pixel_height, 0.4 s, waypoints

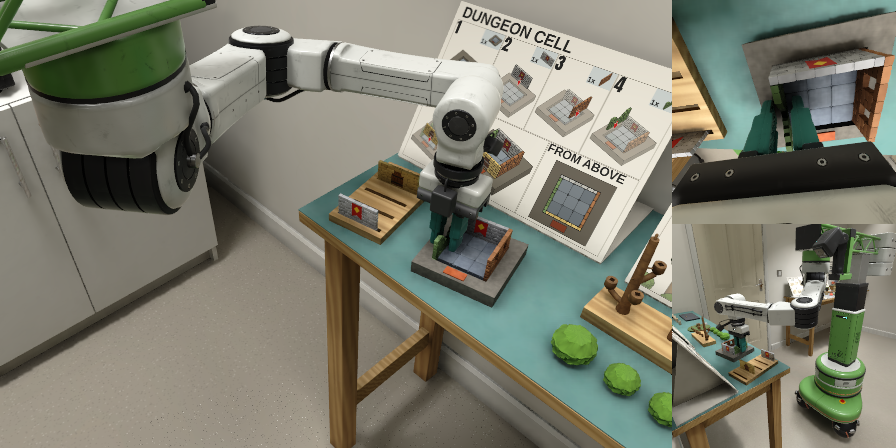R 168 639 699, 0 100 0, 83 0 -56, 21. Camera 675, -1 66 75, 100 1 0

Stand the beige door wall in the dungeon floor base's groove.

R447218071500496500505
